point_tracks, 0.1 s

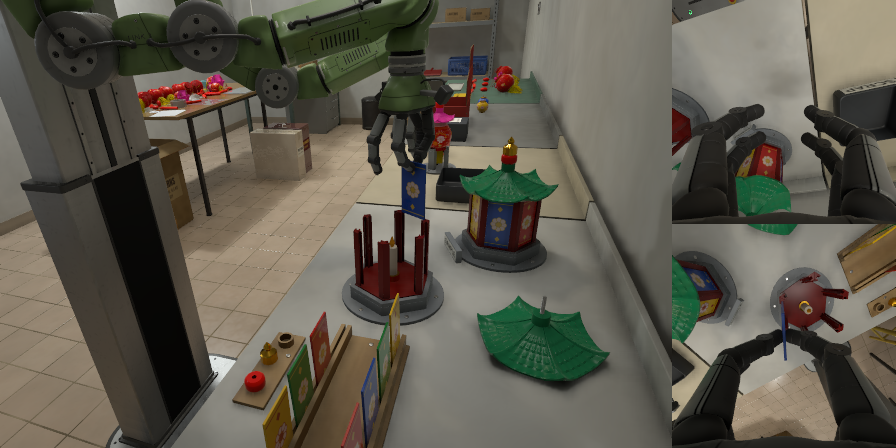R 124 -110 752, 6 90 43, -78 31 -54, 0, tips 18 -6 146, 18 7 145, -18 51 146, -18 -51 147. L 188 -183 1026, 12 91 39, 56 -39 73, 44, tips 18 30 147, 18 -30 146, -18 -30 147, -18 30 147. Base. Camera 473, -6 -90 -43
0: (405.7, 91.2, 0.701)
1: (408.9, 159.9, 0.758)
2: (401.1, 162.5, 0.747)
3: (0.018, -0.006, 0.146)
4: (0.018, 0.007, 0.145)
5: (-0.018, 0.051, 0.146)
6: (-0.018, -0.051, 0.147)
10: (409.9, 96.5, 0.979)
11: (418.0, 144.2, 1.050)
12: (406.8, 151.0, 1.003)
13: (0.018, 0.030, 0.147)
14: (0.018, -0.030, 0.146)
15: (-0.018, -0.030, 0.147)
16: (-0.018, 0.030, 0.147)
base: (0.000, 0.000, 0.000)

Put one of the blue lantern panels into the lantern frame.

0: (405.3, 94.8, 0.704)
1: (408.6, 163.0, 0.760)
2: (400.8, 165.7, 0.750)
3: (0.018, 0.008, 0.139)
4: (0.018, -0.012, 0.135)
5: (-0.018, 0.051, 0.147)
10: (410.0, 96.6, 0.979)
11: (418.1, 144.2, 1.050)
12: (406.8, 151.1, 1.003)
15: (-0.018, -0.030, 0.146)
